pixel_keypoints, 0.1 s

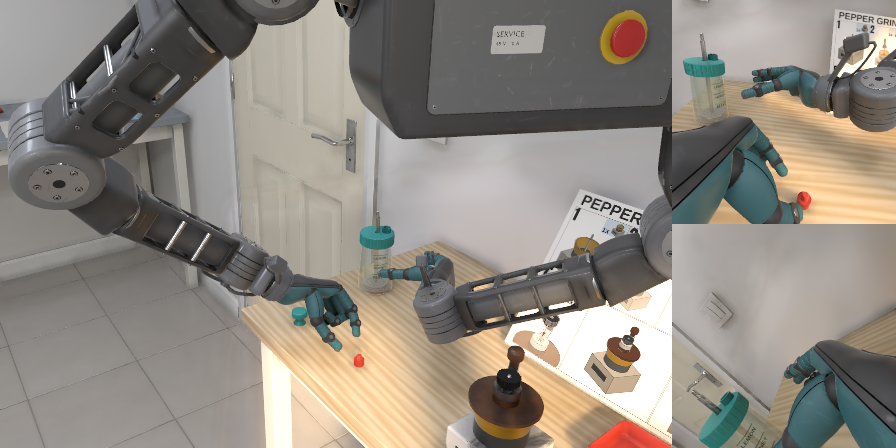R 139 79 1145, -56 -12 82, 82 -24 53, 96, tips 15 -13 123, 21 104 125, 4 107 125, -12 106 122. L 16 191 1011, 49 87 -5, -64 32 -70, 20, tips 15 -22 125, 15 -71 125, 6 -43 74, -10 -40 66. Base. Camera 635, 1 -91 -41

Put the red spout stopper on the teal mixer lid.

R615578500t500500500i500502500m500500500r500500500 L480590500508690502521675498t500500499i500500500m500500500r500501500 B500500500
